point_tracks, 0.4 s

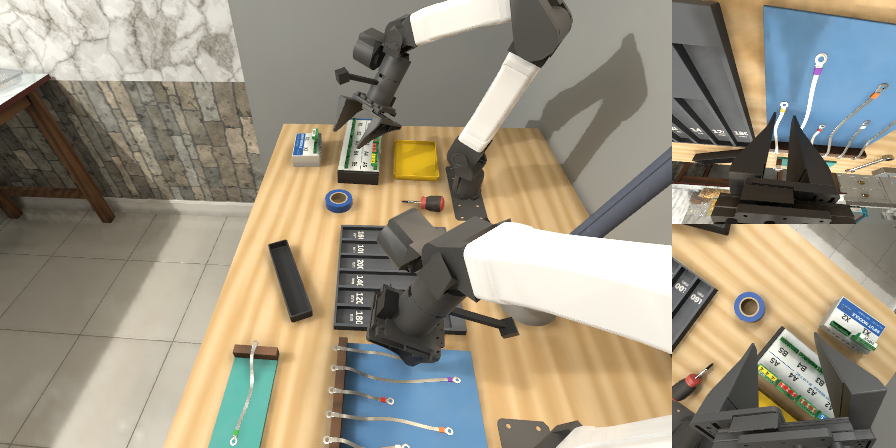R 27 -201 831, -42 79 45, -67 -60 43, 75. L 117 199 558, -29 65 70, -18 68 -71, 21. Camera 1367, -3 -71 -70
0: (371.9, 83.6, 0.778)
1: (361.8, 145.1, 0.811)
2: (333.1, 124.1, 0.852)
10: (452.6, 316.1, 0.474)
11: (411.2, 366.4, 0.543)
12: (412.1, 341.3, 0.572)

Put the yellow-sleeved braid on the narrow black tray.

10: (449.7, 319.7, 0.482)
11: (408.2, 368.4, 0.551)
12: (409.8, 343.6, 0.580)
